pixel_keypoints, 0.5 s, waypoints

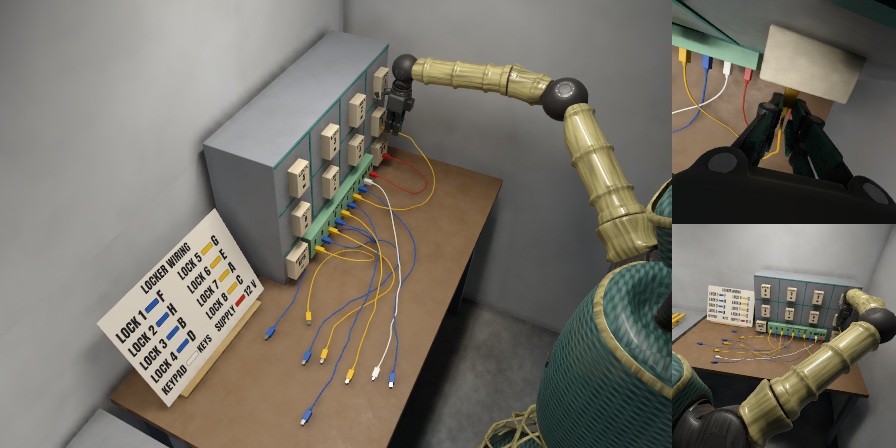R 196 -332 1831, -9 67 74, 45 -63 63, 14. Base. Camera 1265, 0 -71 -71

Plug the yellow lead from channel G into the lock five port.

R562311500553361497558349503 B500500500
